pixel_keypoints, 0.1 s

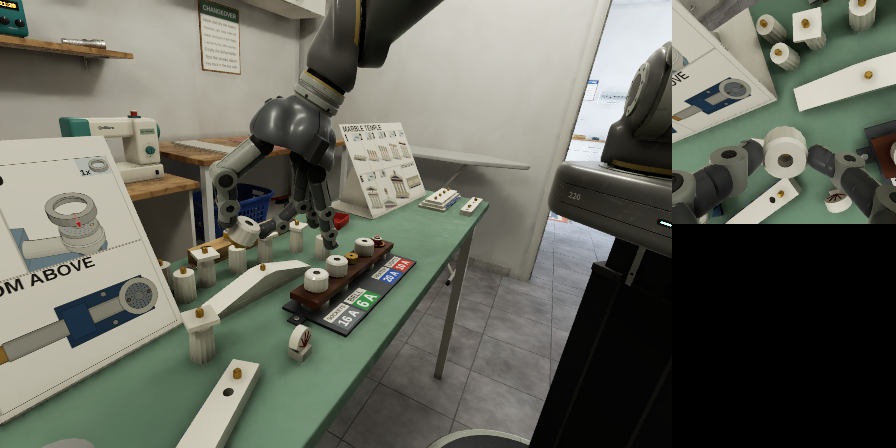R -120 -6 477, -52 81 28, 72 24 66, 34, tips 0 -29 175, 30 127 155, 0 29 177, -30 126 155. Base. Camera 340, 7 -94 -34

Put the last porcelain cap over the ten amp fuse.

R484375572429471582450480564t500512496i500501499m500485496r500500500 B500500500
